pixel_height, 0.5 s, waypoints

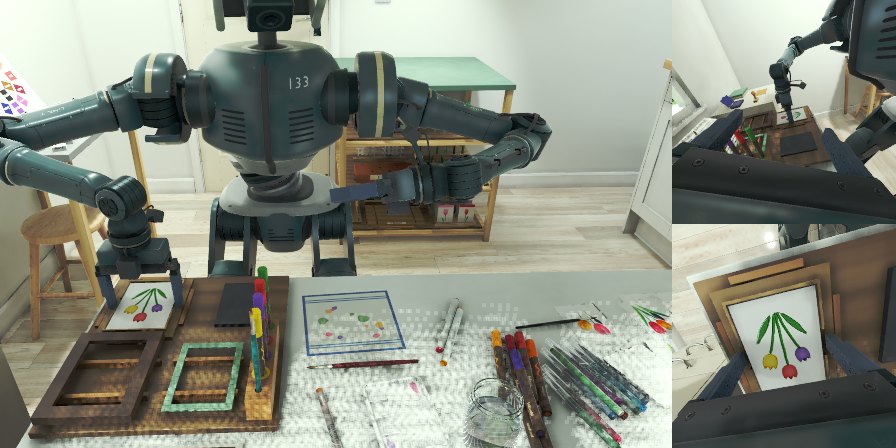R -350 567 752, 0 100 1, 100 0 4, 110. L 5 365 771, -99 15 -4, 3 45 89, 110. Base. Camera 601, 0 48 88, 100 0 0

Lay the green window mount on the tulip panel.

R143289061 L338195236 B500500500
